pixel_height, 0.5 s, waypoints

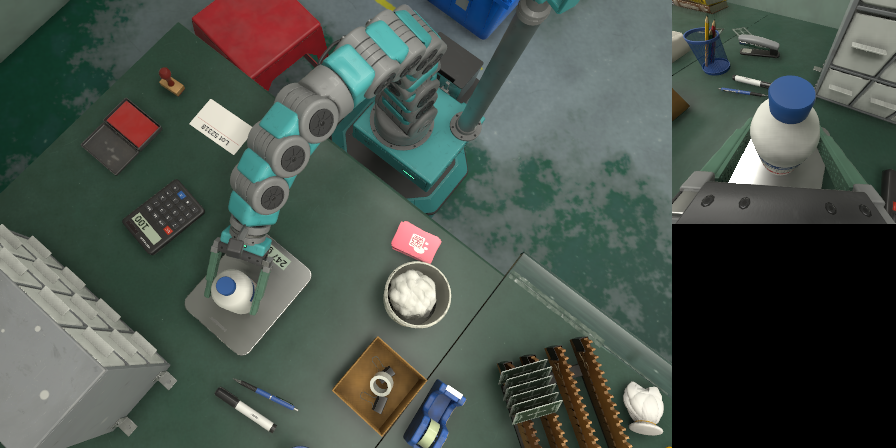R -192 961 96, -28 61 -74, -94 0 35, 80. Camera 1060, 0 97 24, 100 0 0

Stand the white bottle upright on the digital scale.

R236273138500500500500
